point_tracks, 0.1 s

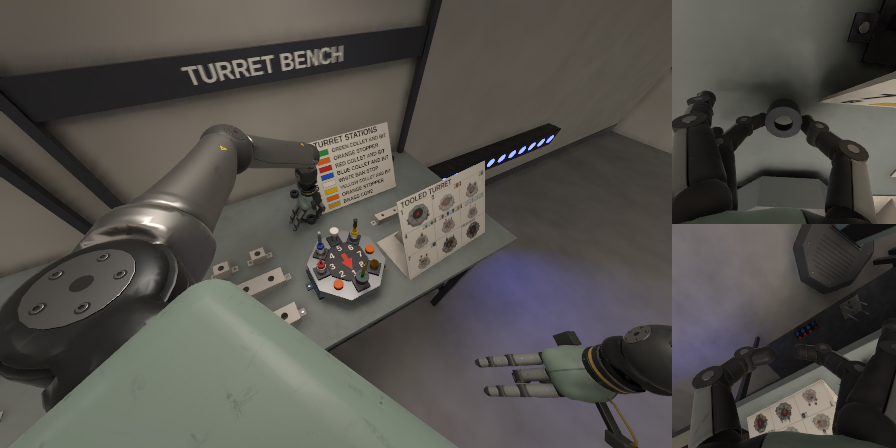R 393 312 449, -6 64 77, -100 -6 -3, 18, tips 0 -19 129, 23 102 129, 0 18 131, -23 102 129. L -104 -25 946, -1 64 76, 89 -34 30, 33, tips 0 26 144, 23 -82 144, 0 -25 146, -23 -82 144. Base. Head 32 50. Camera 747, 0 -64 -77
0: (586.3, 370.7, 0.357)
1: (540.5, 378.8, 0.450)
2: (521.7, 378.0, 0.449)
3: (0.000, -0.019, 0.129)
4: (0.023, 0.102, 0.129)
5: (0.000, 0.018, 0.131)
6: (-0.023, 0.102, 0.129)
10: (308.1, 196.1, 0.854)
11: (316.3, 214.9, 0.954)
12: (304.6, 219.2, 0.938)
13: (0.000, 0.026, 0.144)
14: (0.023, -0.082, 0.144)
15: (0.000, -0.025, 0.146)
16: (-0.023, -0.082, 0.144)
base: (0.000, 0.000, 0.000)
head: (0.566, 0.872)

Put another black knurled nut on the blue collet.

0: (586.7, 371.2, 0.356)
1: (540.5, 379.1, 0.449)
2: (521.9, 378.3, 0.448)
5: (0.000, 0.017, 0.131)
6: (-0.023, 0.103, 0.129)
10: (308.3, 192.8, 0.811)
11: (315.2, 213.3, 0.909)
12: (306.4, 216.5, 0.898)
13: (0.000, -0.006, 0.129)
14: (0.023, -0.080, 0.145)
15: (0.000, 0.021, 0.119)
16: (-0.023, -0.080, 0.145)
